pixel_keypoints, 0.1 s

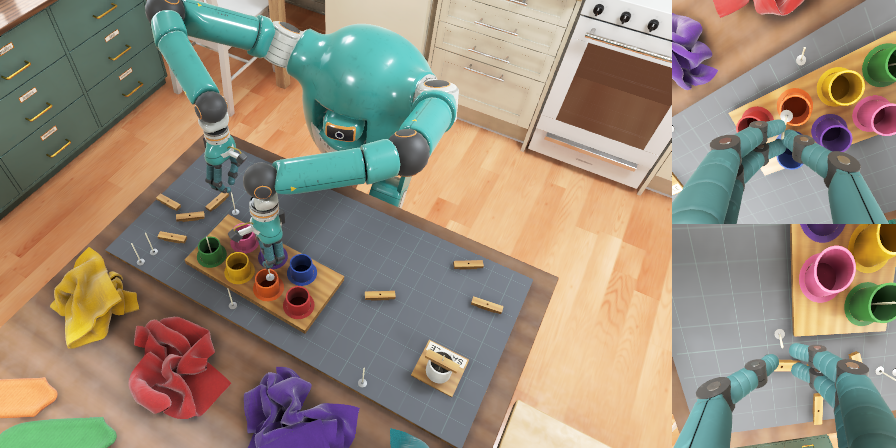R -282 -106 1440, 2 69 72, -52 62 -58, 11, tips 0 -14 145, 12 14 146, -12 15 146. L -151 77 1251, -2 69 72, -49 -64 59, 0, tips 0 6 145, 12 -6 146, -12 -5 146. Base. Camera 1207, 1 -61 -79

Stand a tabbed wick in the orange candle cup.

R384385499396432501387445498t500498501i500501501m500500501 L426494506428543506432552506t500498499i500503498m500501500 B500500500
